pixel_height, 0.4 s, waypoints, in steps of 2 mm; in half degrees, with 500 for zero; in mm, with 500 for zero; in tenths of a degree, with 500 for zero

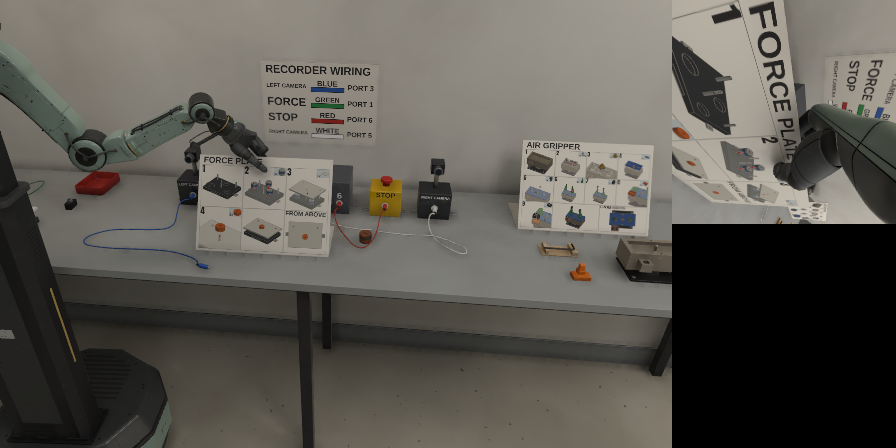R -222 665 1482, 69 66 -30, 11 32 94, 4, tips 18 42 148, 30 63 149, 7 67 150, -13 51 67. Base. Camera 1720, 0 51 86, 100 0 0

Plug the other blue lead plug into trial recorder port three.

R263167527500500500534t501484500i500521500m501518500r500498511
